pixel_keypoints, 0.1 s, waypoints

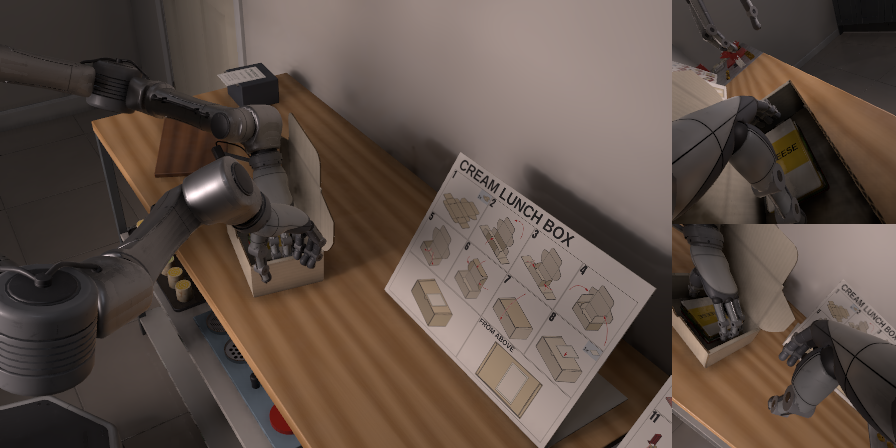R -87 66 1158, 0 80 60, 76 -39 52, 57, tips 13 14 134, 25 87 136, 6 87 136, -11 87 131. L -133 34 1408, -3 82 57, -38 -54 75, 104, tips 7 24 126, 25 -127 126, 7 -127 126, -11 -128 123. Base. Camera 920, 0 -80 -60

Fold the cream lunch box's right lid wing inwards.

R456467520443567520476540518t500501501i500500500m500500500r500500500 L428443494419493494442544497t501497501i500503502m500503502r500505503 B500499500
